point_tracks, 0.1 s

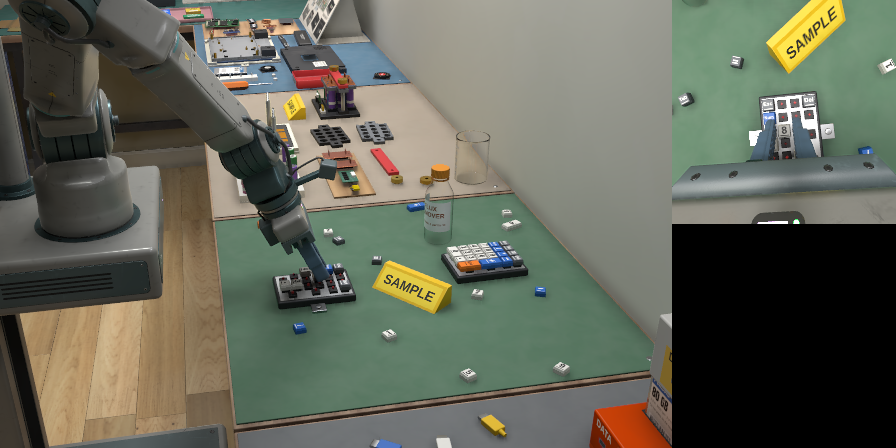R -26 68 1261, 43 78 46, 16 43 -89, 21. Base. Camera 652, -2 -90 -44
0: (282.0, 205.7, 1.206)
1: (316.2, 260.6, 1.279)
2: (319.9, 273.4, 1.243)
base: (0.000, 0.000, 0.000)

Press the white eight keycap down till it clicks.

0: (281.8, 203.3, 1.205)
1: (315.7, 257.0, 1.282)
2: (320.3, 272.7, 1.237)
